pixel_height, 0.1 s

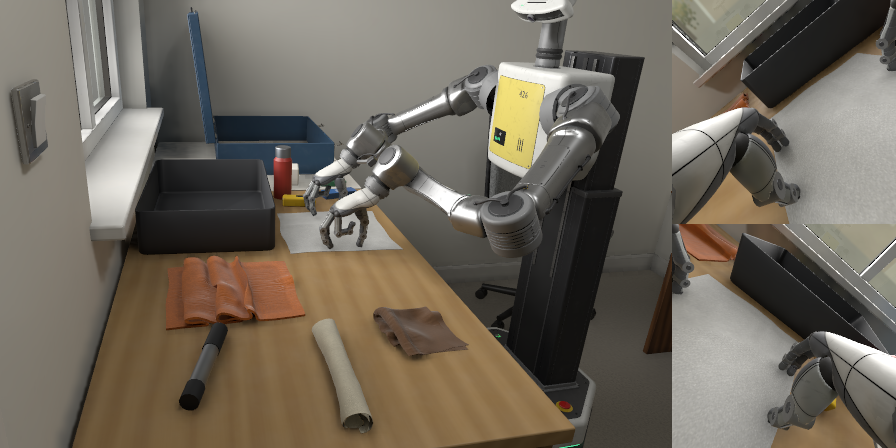R -2 534 1492, -1 100 0, -97 -1 -23, 59, tips 12 13 134, 26 88 135, 7 88 135, -11 43 71. L 47 535 1262, -2 100 -1, 98 2 20, 59, tips 13 -13 134, 26 -88 135, 7 -88 135, -11 -43 72. Base. Camera 551, 2 36 93, 100 -5 0

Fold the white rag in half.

R326210013500500500501t500500499i500500500m500500500r500501500 L344241014t500500500i500500500m500500500r500500500 B500500500
